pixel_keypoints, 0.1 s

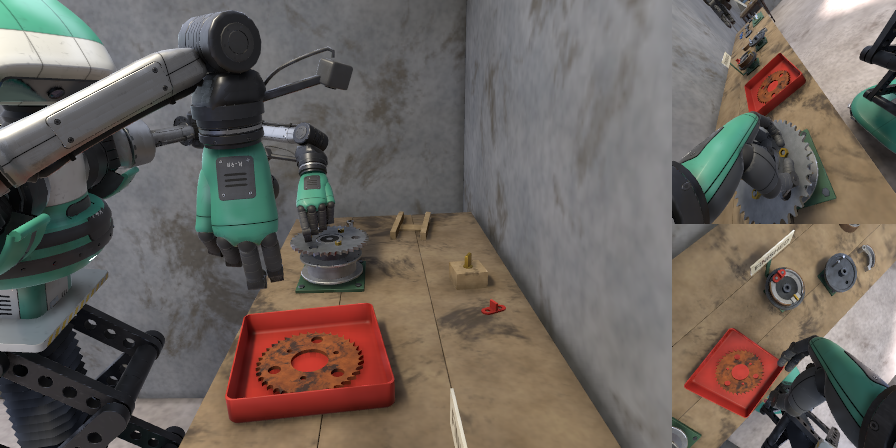R -78 30 523, 0 52 85, 10 85 -52, 39, tips 16 19 124, 24 74 125, 6 73 125, -10 40 66, -22 39 60. L -54 33 977, 6 94 33, -3 -33 94, 11, tips 20 -27 107, 18 -63 108, 6 -44 65, -10 -42 57, -23 -41 52. Base. Camera 1249, -7 -95 -32

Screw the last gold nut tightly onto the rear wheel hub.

R414446500430508497431572502t500500500i500500500m500500500r500500499l501500500 L468438501471519496475524504t498498499i500499500m500501507r500501504l502503504 B500500500
